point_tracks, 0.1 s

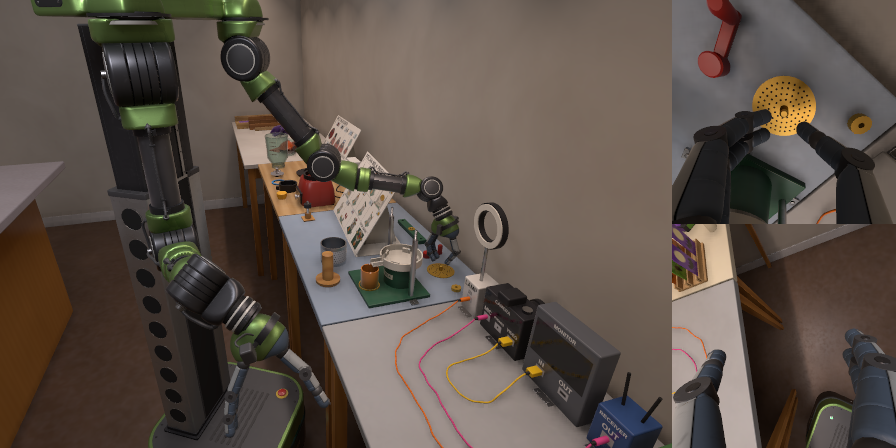R -93 294 653, 25 97 -4, -97 24 -7, 126, tips 0 -75 146, 12 74 147, -12 74 147. L 349 113 1371, 0 90 43, 72 30 -63, 28, tips 0 23 146, 12 -22 147, -12 -23 146. Base. Camera 745, 0 -90 -43
0: (257.3, 335.4, 0.657)
1: (320.6, 397.4, 0.657)
2: (229.9, 422.8, 0.648)
3: (0.000, -0.075, 0.146)
4: (0.012, 0.074, 0.147)
5: (-0.012, 0.074, 0.147)
10: (444.5, 224.4, 1.320)
11: (446.9, 259.6, 1.357)
12: (434.2, 254.6, 1.386)
13: (0.000, 0.023, 0.146)
14: (0.012, -0.022, 0.147)
15: (-0.012, -0.023, 0.146)
base: (0.000, 0.000, 0.000)

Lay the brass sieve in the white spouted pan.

0: (257.5, 335.5, 0.657)
1: (320.8, 397.4, 0.657)
2: (230.1, 422.9, 0.648)
10: (443.7, 230.7, 1.331)
11: (444.9, 265.0, 1.370)
12: (434.8, 260.9, 1.394)
13: (0.000, 0.017, 0.146)
14: (0.012, -0.017, 0.147)
15: (-0.012, -0.018, 0.147)
